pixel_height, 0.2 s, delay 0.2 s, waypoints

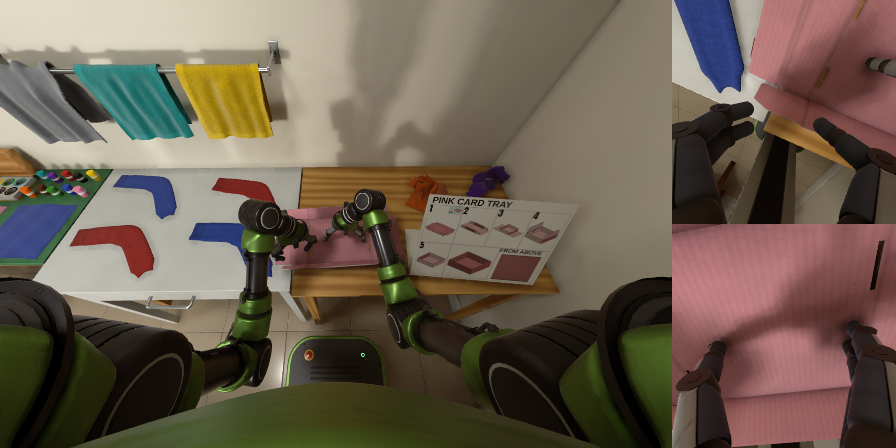R 33 754 418, 1 100 0, 100 -1 2, 126, tips 0 -75 145, 12 74 147, -12 74 147. L -135 659 313, -11 99 -4, 93 12 34, 63, tips 0 40 139, 12 -39 140, -12 -39 140. Base. Head 0 57. Camera 770, 0 84 54, 100 0 0

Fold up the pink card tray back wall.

R344238006500502498492t500511504i500495502m500495501 L300273070500508499510t500505507i500495507m500495507 B500500500 E503500
